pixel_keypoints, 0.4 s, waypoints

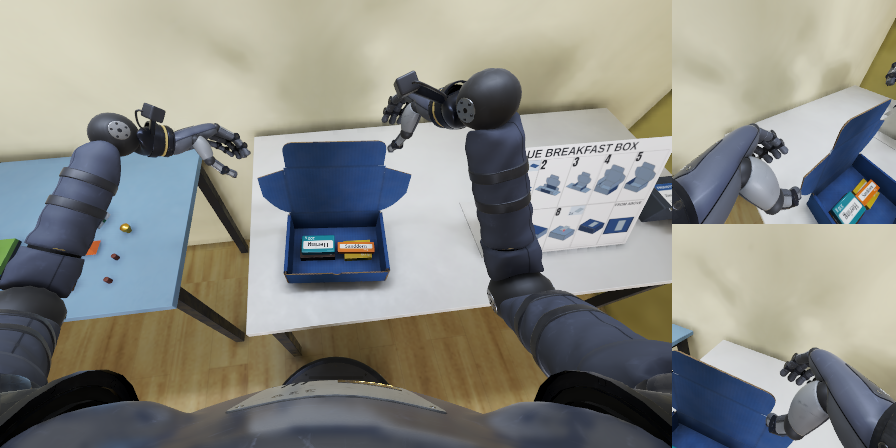R 109 -184 565, -34 37 87, -3 -92 38, 56, tips 15 11 124, 21 82 125, 4 83 125, -12 83 121, -28 84 109. L -222 -142 644, 65 53 55, -24 83 -51, 50, tips 15 -14 124, 20 -79 125, 4 -80 125, -13 -80 122, -27 -82 109. Base. Head 0 58. Camera 726, 0 -53 -85

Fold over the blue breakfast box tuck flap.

R568318576537394573535366553t500515500i500487500m500486500r500487500l500489500 L353350500394424497408389502t500500500i500500500m500500500r500500500l500500500 B500500500
